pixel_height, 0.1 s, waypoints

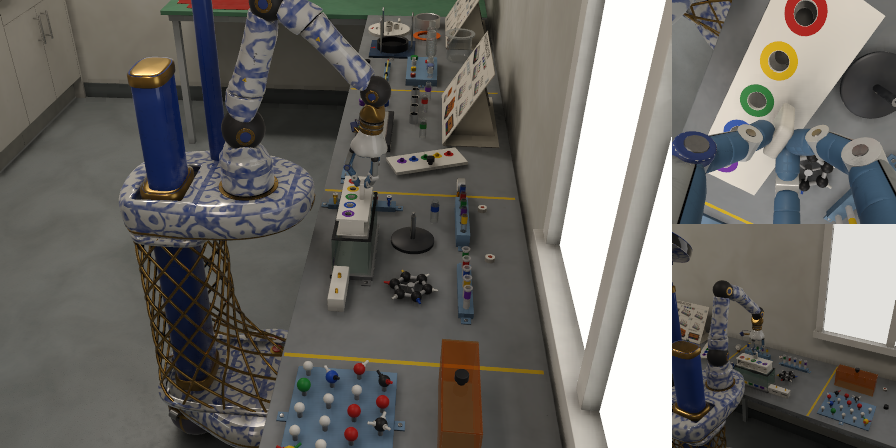R 59 953 1636, -10 100 1, 99 10 -11, 7, tips 0 -16 147, 6 7 144, -6 7 144. Base. Camera 1173, -1 55 83, 100 1 0

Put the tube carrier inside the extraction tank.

R363184212500500500493t500516492i489490491m511490491 B500500500
